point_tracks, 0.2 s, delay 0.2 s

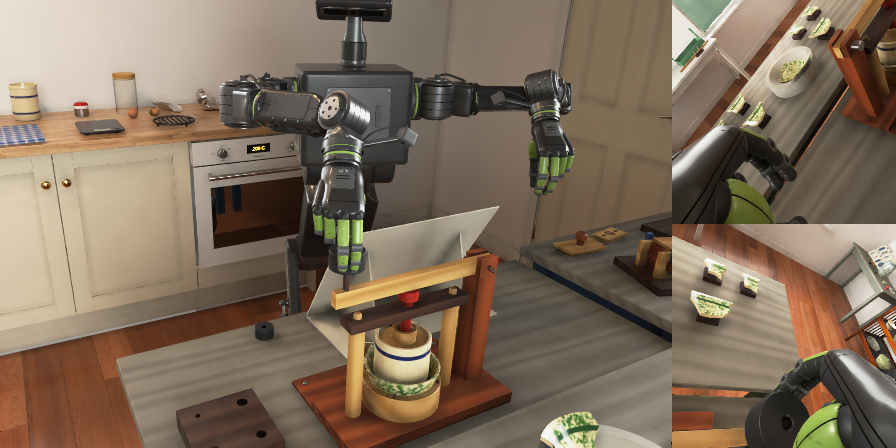R 19 48 914, -3 93 38, -3 38 -93, 49, tips 15 14 124, 24 78 125, 6 79 125, -10 42 56, -22 42 51. L 437 -83 1270, -4 93 37, -5 -38 93, 32, tips 15 -24 124, 24 -70 125, 7 -71 125, -10 -40 66, -21 -39 59. Base. Camera 1483, 3 -93 -37
0: (350.5, 180.3, 0.868)
1: (347.7, 244.7, 0.946)
2: (347.4, 263.6, 0.882)
3: (0.015, 0.014, 0.124)
4: (0.024, 0.078, 0.125)
5: (0.006, 0.079, 0.125)
6: (-0.010, 0.042, 0.056)
7: (-0.022, 0.042, 0.051)
10: (546.9, 129.7, 1.225)
11: (532.9, 180.7, 1.294)
12: (541.8, 188.3, 1.246)
13: (0.015, -0.024, 0.124)
14: (0.024, -0.070, 0.125)
15: (0.007, -0.071, 0.125)
16: (-0.010, -0.040, 0.066)
17: (-0.021, -0.039, 0.059)
base: (0.000, 0.000, 0.000)

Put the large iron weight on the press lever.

0: (350.1, 185.7, 0.872)
1: (347.3, 251.3, 0.942)
2: (347.1, 266.3, 0.892)
3: (0.017, 0.046, 0.116)
4: (0.022, 0.061, 0.122)
5: (0.006, 0.062, 0.120)
6: (-0.011, 0.042, 0.057)
7: (-0.021, 0.041, 0.052)
10: (546.8, 129.6, 1.225)
11: (532.8, 180.6, 1.294)
12: (541.7, 188.2, 1.246)
14: (0.024, -0.071, 0.125)
16: (-0.010, -0.040, 0.065)
